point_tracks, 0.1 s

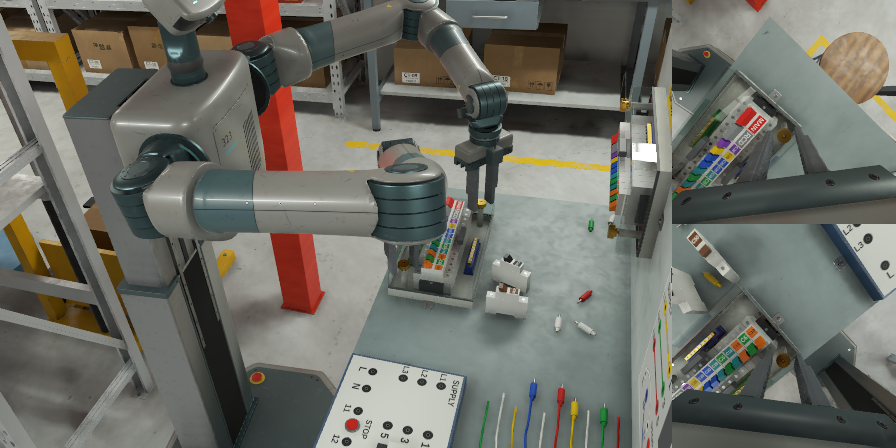R 141 83 1361, 9 79 61, -92 30 -24, 39. L 337 -52 1505, 9 79 60, 85 -38 37, 40. Base. Camera 977, -9 -79 -61
0: (400.3, 217.0, 1.289)
1: (414.9, 258.0, 1.368)
2: (389.5, 266.8, 1.354)
10: (482.4, 156.3, 1.432)
11: (489.9, 195.7, 1.516)
12: (470.2, 205.2, 1.494)
base: (0.000, 0.000, 0.000)

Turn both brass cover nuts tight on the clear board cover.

0: (400.8, 211.3, 1.280)
1: (415.3, 252.9, 1.360)
2: (389.8, 261.8, 1.345)
10: (482.8, 151.3, 1.425)
11: (489.4, 190.8, 1.510)
12: (471.2, 201.1, 1.485)
